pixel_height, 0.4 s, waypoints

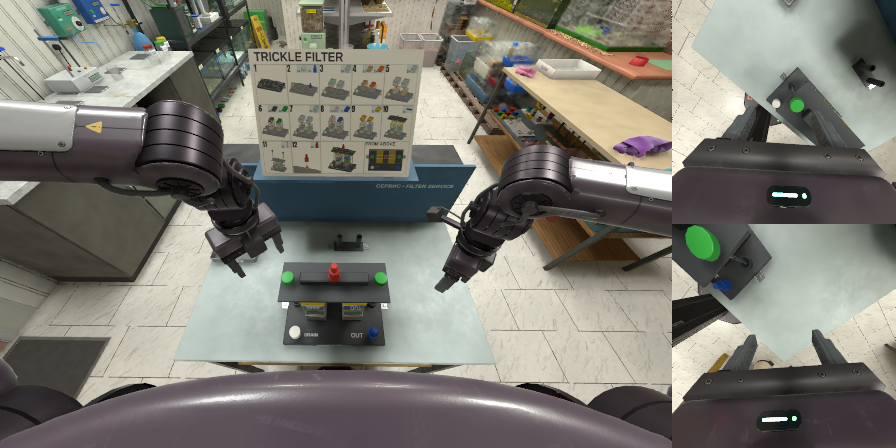R 260 482 230, 0 100 0, 58 0 81, 80. L -159 417 230, 0 100 0, 78 -1 63, 80. Base. Head 0 52. Camera 726, 0 79 61, 100 0 0

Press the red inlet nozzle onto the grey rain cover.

R446271244500500500500 L219258310499500501500 B500500500 E499500
